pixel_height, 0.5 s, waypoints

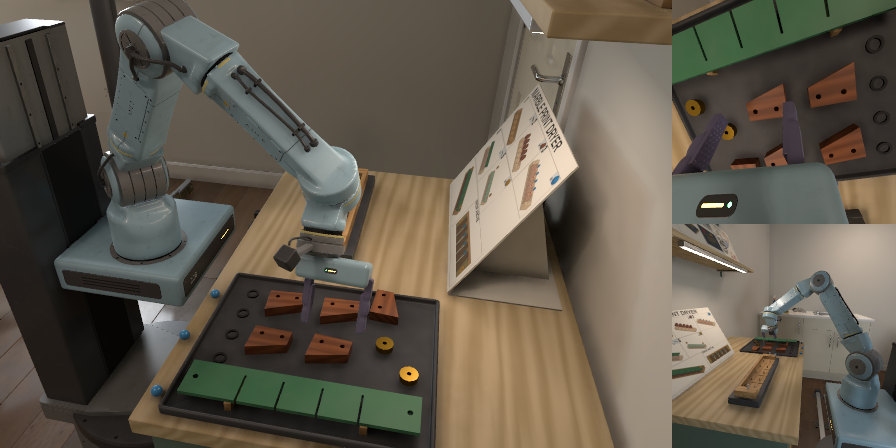R -27 502 563, -13 86 -50, -97 1 26, 69. Base. Camera 575, 1 53 85, 100 -2 0

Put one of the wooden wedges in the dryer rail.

R310334032500504500500 B500500500
